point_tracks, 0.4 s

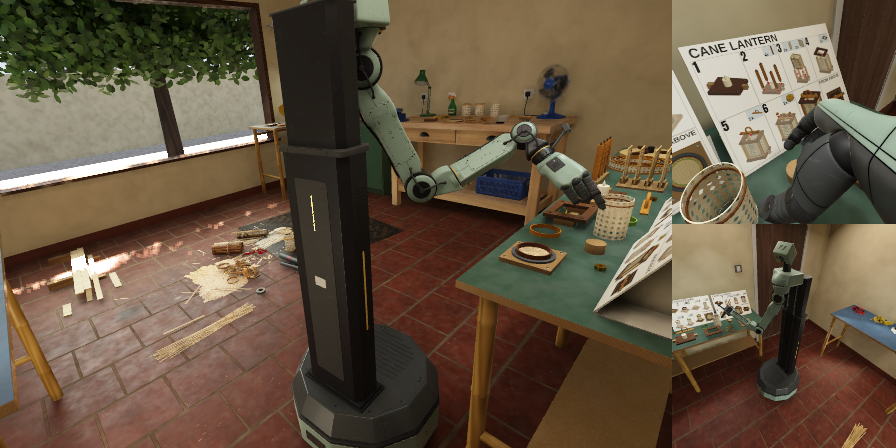R 726 -72 1003, 68 71 17, -16 38 -91, 49, tips 20 9 149, 19 103 150, 8 53 89, -13 48 80. Base. Camera 499, -8 -92 -37
0: (566.7, 166.4, 0.982)
1: (584.9, 193.8, 1.034)
2: (597.0, 201.5, 0.971)
3: (0.020, 0.009, 0.149)
4: (0.019, 0.103, 0.150)
5: (0.008, 0.053, 0.089)
6: (-0.013, 0.048, 0.080)
base: (0.000, 0.000, 0.000)

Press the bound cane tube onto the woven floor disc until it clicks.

0: (583.1, 158.1, 0.995)
1: (600.1, 183.1, 1.052)
2: (615.3, 190.1, 0.988)
5: (0.008, 0.053, 0.090)
6: (-0.013, 0.049, 0.079)
base: (0.000, 0.000, -0.001)
